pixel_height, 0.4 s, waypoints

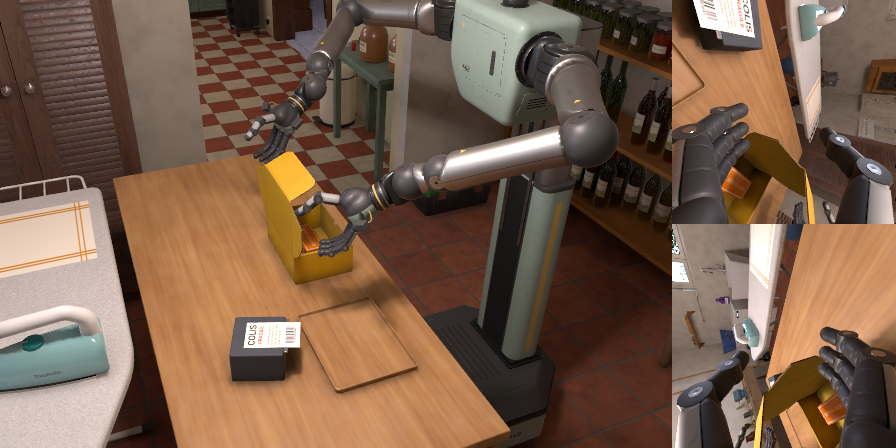R -211 767 1567, -64 50 -59, 27 86 43, 80, tips 0 -49 145, 23 48 147, 0 48 147, -23 48 147. L -44 768 1164, -86 50 -2, -50 -86 12, 80, tips 0 49 144, 23 -47 147, 0 -48 146, -23 -48 147. Base. Camera 998, 0 54 84, 100 0 0

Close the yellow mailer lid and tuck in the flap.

R251147228499508499499t500500500i500500500m500500500r500500500 L307230227501492500499t500500500i500499500m500500500r500500500 B500500500
